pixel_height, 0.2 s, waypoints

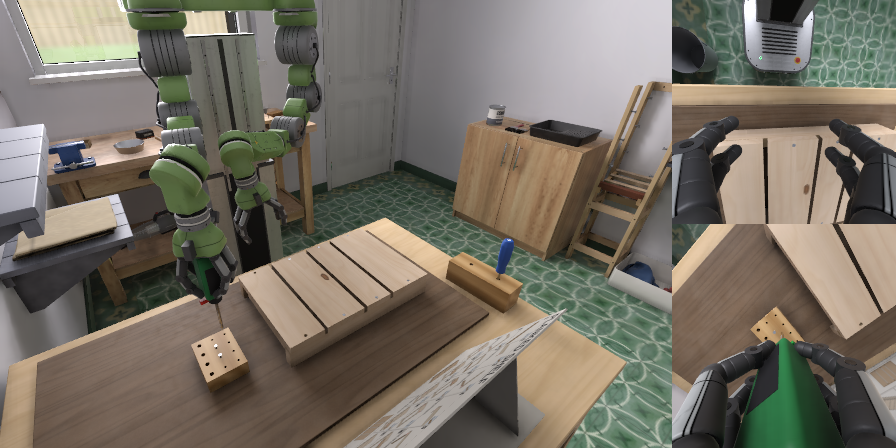R -261 475 543, 2 100 -2, 100 -2 -5, 18, tips 21 -16 144, 18 19 146, -18 16 145, -18 -17 145. L -219 530 865, 14 98 11, 80 -18 57, 101, tips 18 58 146, 18 -59 147, -18 -58 147, -18 58 147. Base. Camera 700, -1 52 86, 100 1 0

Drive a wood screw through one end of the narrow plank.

R208296216500500499485t498535477i500447458m500449458r500551458 L263226170500500500501t500500500i500500500m500500500r500500500 B500500500
